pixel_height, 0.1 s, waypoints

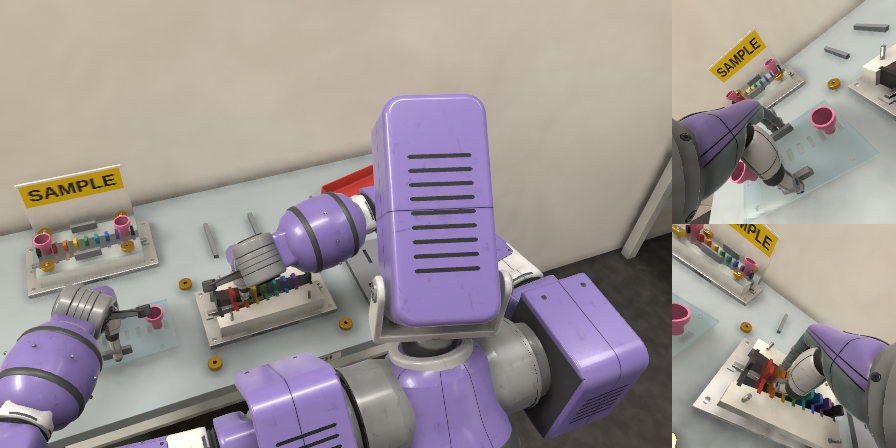R -143 890 731, 0 100 3, -33 -3 94, 4, tips 16 33 124, 16 59 126, 7 45 62, -10 43 56. L -364 910 640, 0 100 0, 37 0 -93, 82, tips 15 2 124, 23 -96 125, 7 -96 125, -10 -43 56. Camera 953, 2 70 71, 100 -4 0

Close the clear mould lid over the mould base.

R242288061500500500496t500511497i502488496m500500500r500500500 L112332042501500500486t499475500i500514501m500512500r500500500
